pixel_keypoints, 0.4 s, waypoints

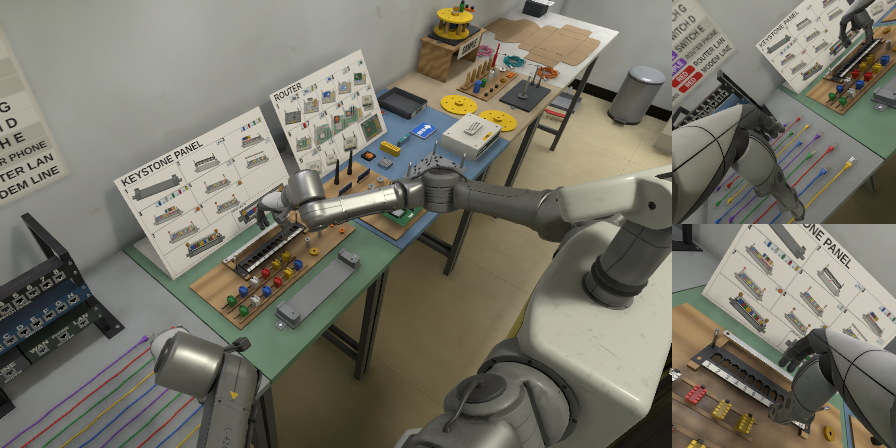R -172 17 1256, -3 70 71, -78 -46 42, 58, tips 12 13 134, 25 87 136, 7 87 135, -10 44 71. L -272 272 848, -4 71 71, 62 57 -54, 104, tips 9 10 133, 25 -112 135, 6 -113 135, -11 -113 131. Base. Camera 995, 5 -71 -71

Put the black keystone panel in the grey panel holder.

R434473520447528520428510517t500501500i500501500m500501500r500500500 L342664500t500500500i500500500m500500500 B500500500
